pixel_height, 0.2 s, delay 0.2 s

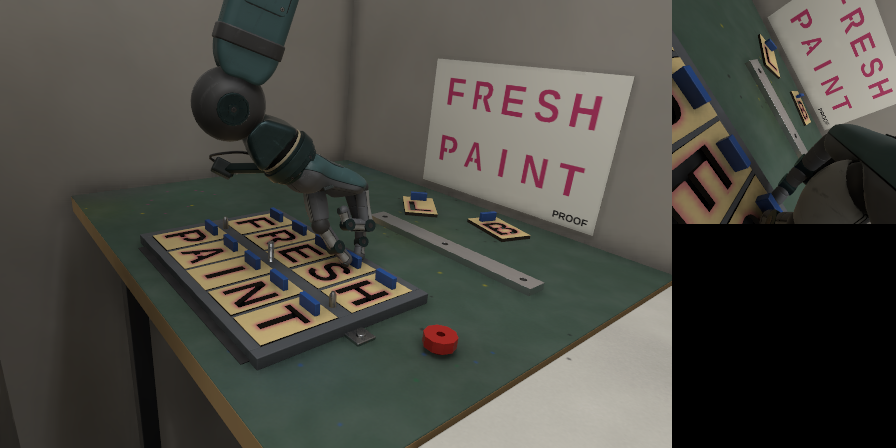R 35 255 564, 31 94 -17, 77 -14 62, 1, tips 15 35 123, 17 57 125, 7 45 63. Base. Camera 285, 2 36 93, 100 -5 0

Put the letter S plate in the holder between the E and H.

R352247036500500500504t501496501i500500500m500500500
